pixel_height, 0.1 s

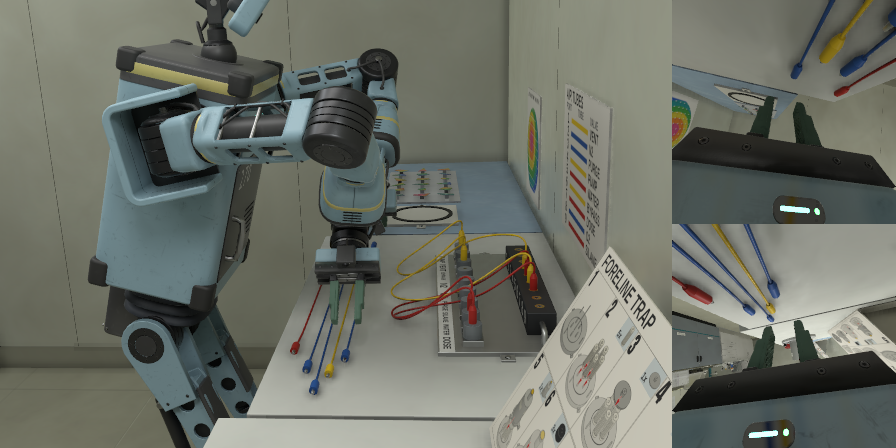R -7 494 1227, -8 66 -75, 99 -1 -11, 28. L 73 495 1824, 11 65 75, -99 2 13, 28. Base. Camera 570, -1 26 96, 100 5 0

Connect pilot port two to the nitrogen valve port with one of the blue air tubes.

R342326055496498503500 L372227054505501501500 B500500500
